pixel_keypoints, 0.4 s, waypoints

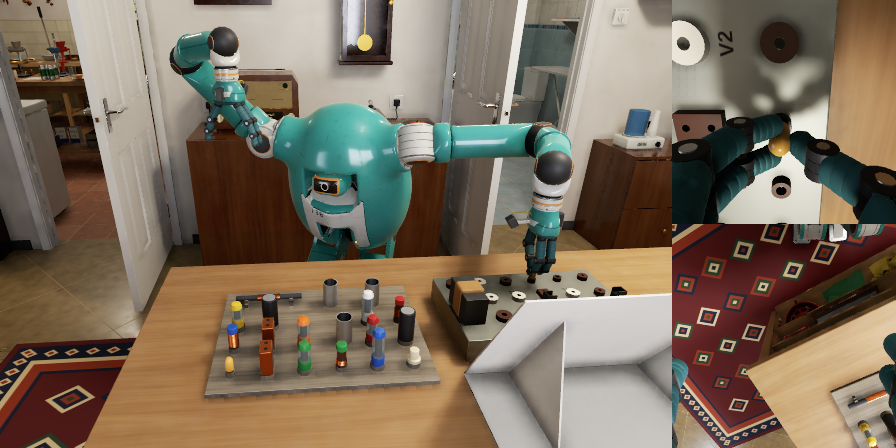R -274 -228 1210, 0 91 41, 94 14 -31, 126, tips 0 -75 146, 12 74 147, -12 74 147. L 450 97 1043, 0 91 41, -5 -41 91, 3, tips 0 11 145, 12 -9 146, -12 -9 146. Base. Camera 610, 0 -91 -41

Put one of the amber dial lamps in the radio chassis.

R392300500 L706491499695560497697566503t500488494i500508496m500509496 B499501500
